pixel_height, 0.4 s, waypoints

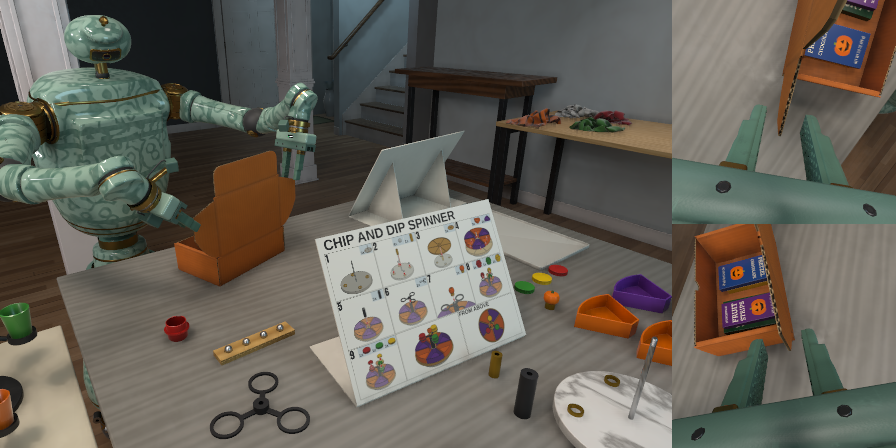R -341 417 995, 40 70 58, 82 1 -58, 32. L -131 393 1293, -16 96 -21, -82 -1 58, 32. Base. Camera 617, 0 39 92, 100 1 0

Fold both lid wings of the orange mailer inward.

R195228181500500500496 L289182201500500500496 B500500500
